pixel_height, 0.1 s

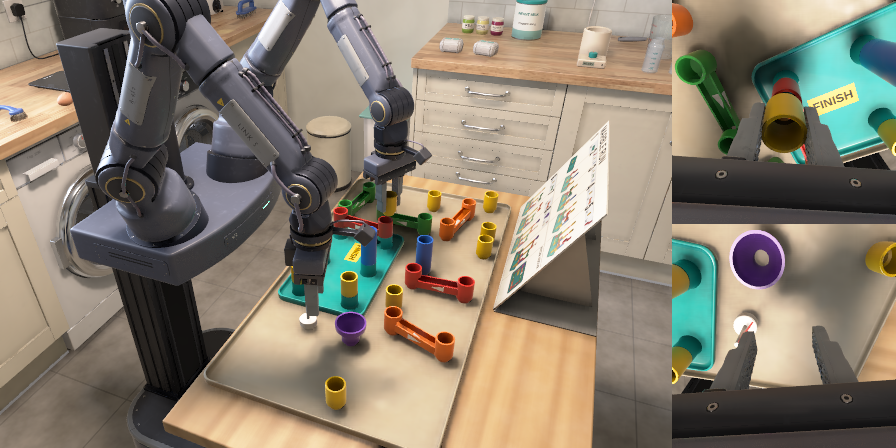R -49 632 735, -1 100 1, -11 1 -99, 49. L 104 634 1052, 1 100 0, -79 1 -62, 32. Base. Camera 761, -1 55 84, 100 2 0

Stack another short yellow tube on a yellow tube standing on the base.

R324328117499501500500 L385202126500500501468 B500500500
